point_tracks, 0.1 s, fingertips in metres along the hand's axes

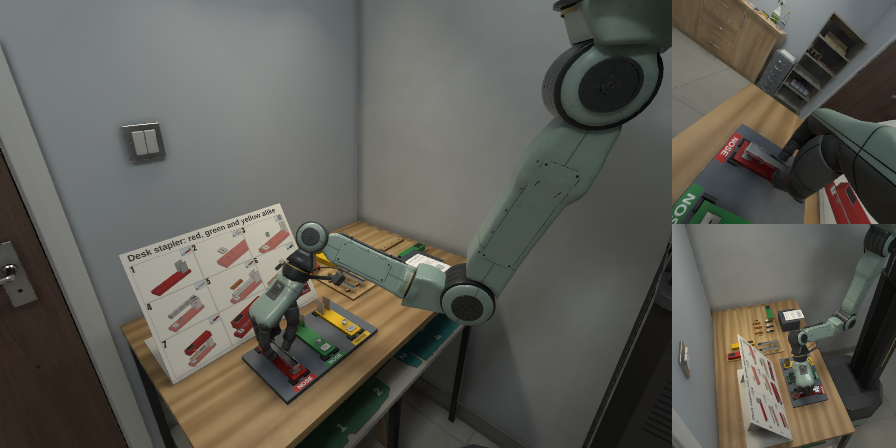R -129 281 751, 0 92 38, -75 25 -61, 7, tips 20 38 148, 21 74 150, 8 54 76, -13 52 68. Base. Camera 1383, -2 -91 -41
0: (273.8, 303.5, 0.705)
1: (282.6, 345.1, 0.759)
2: (272.4, 350.9, 0.743)
3 thumb: (0.020, 0.038, 0.148)
4 index: (0.021, 0.074, 0.150)
5 middle: (0.008, 0.054, 0.076)
6 ring: (-0.013, 0.052, 0.068)
base: (0.000, 0.000, 0.000)

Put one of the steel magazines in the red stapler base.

0: (273.8, 303.5, 0.705)
1: (283.7, 344.4, 0.761)
2: (271.2, 351.5, 0.741)
3 thumb: (0.020, 0.033, 0.148)
4 index: (0.020, 0.078, 0.150)
5 middle: (0.008, 0.053, 0.082)
6 ring: (-0.013, 0.049, 0.074)
